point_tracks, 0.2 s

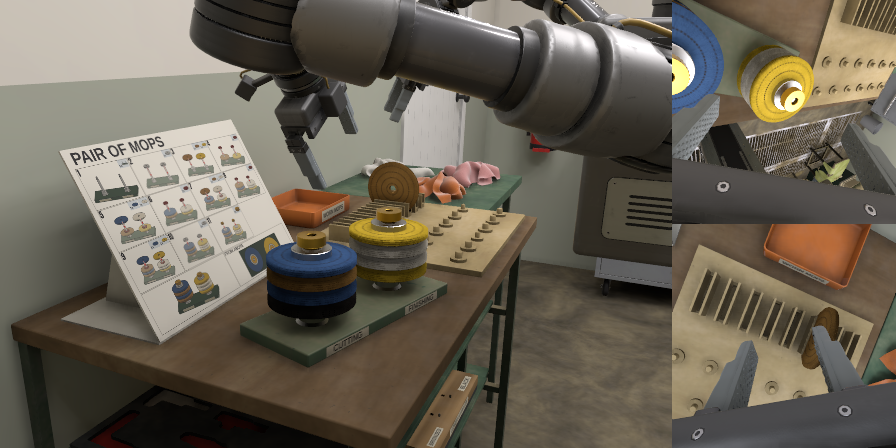R 123 -244 1308, -37 82 43, -13 -50 85, 50. L -3 -104 885, 32 67 66, 39 -73 56, 110. Camera 405, 0 -96 -28
0: (415.6, 57.8, 1.257)
1: (395.4, 115.8, 1.278)
2: (388.5, 104.5, 1.339)
10: (303.9, 83.8, 0.805)
11: (349.9, 123.2, 0.921)
12: (314.9, 182.7, 0.849)

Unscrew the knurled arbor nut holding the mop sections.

0: (415.7, 57.7, 1.257)
1: (395.5, 115.7, 1.278)
2: (388.6, 104.5, 1.338)
10: (310.8, 81.9, 0.809)
11: (355.3, 136.0, 0.916)
12: (308.4, 183.2, 0.836)
